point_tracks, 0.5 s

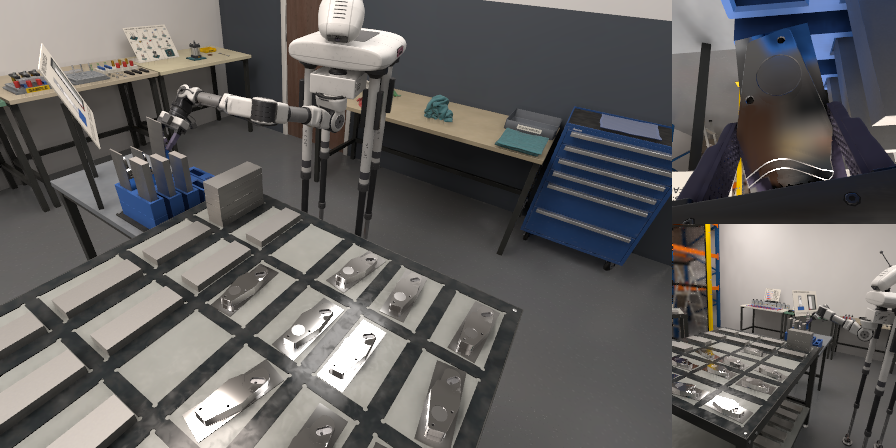R -688 -316 1465, -44 90 -8, 87 40 -28, 68. Base. Camera 820, 6 -81 -58
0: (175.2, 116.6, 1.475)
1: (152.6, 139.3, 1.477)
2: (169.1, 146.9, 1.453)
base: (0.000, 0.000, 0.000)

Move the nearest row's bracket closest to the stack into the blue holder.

0: (174.7, 122.2, 1.494)
1: (154.1, 145.5, 1.499)
2: (166.5, 151.0, 1.466)
